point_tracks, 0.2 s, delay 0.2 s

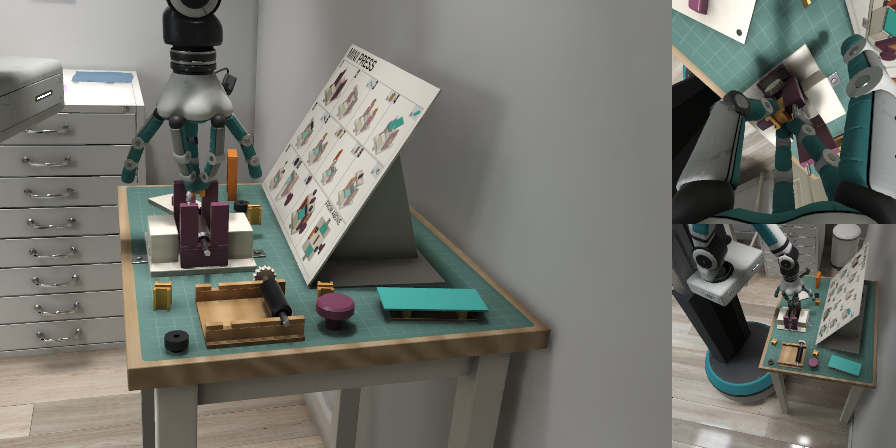R -196 -63 998, -5 93 35, 28 35 -89, 10, tips 0 -24 147, 89 -29 145, 7 5 147, -4 5 149, -89 -29 145. Base. Camera 411, 7 -93 -35
0: (193.1, 92.1, 0.956)
1: (193.5, 174.9, 1.012)
2: (195.9, 181.3, 0.985)
3: (0.000, -0.024, 0.147)
4: (0.089, -0.029, 0.145)
5: (0.007, 0.005, 0.147)
6: (-0.004, 0.005, 0.149)
7: (-0.089, -0.029, 0.145)
base: (0.000, 0.000, 0.000)

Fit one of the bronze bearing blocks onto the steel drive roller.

0: (193.0, 99.2, 0.959)
1: (194.0, 182.4, 1.011)
2: (195.5, 186.8, 0.993)
3: (0.000, -0.010, 0.140)
5: (-0.003, -0.005, 0.138)
6: (0.006, -0.014, 0.136)
